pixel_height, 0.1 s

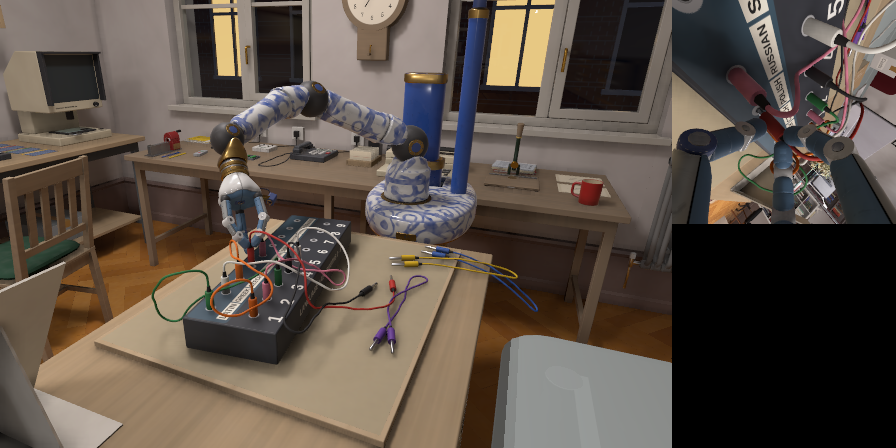R -168 354 811, 28 68 -68, 26 -74 -63, 14, tips 0 -27 146, 8 4 147, -8 4 146. Base. Camera 478, 0 36 93, 100 -1 0

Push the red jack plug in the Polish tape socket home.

R249246112501500500487i493498495m507498495
